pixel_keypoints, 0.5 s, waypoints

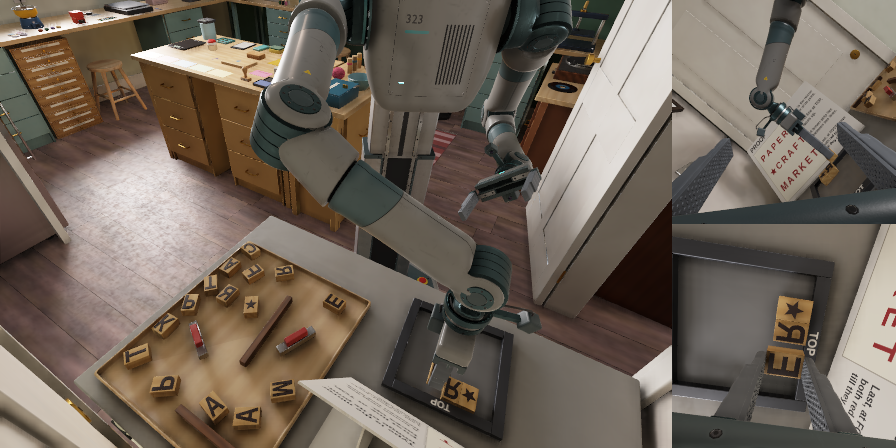R 191 267 648, -2 75 66, -43 59 -68, 44. L 344 -42 772, -54 43 -72, -68 28 67, 128. Base. Camera 1530, 2 -75 -66

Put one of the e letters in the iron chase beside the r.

R615673523603705515596743526 L665441500 B500500501
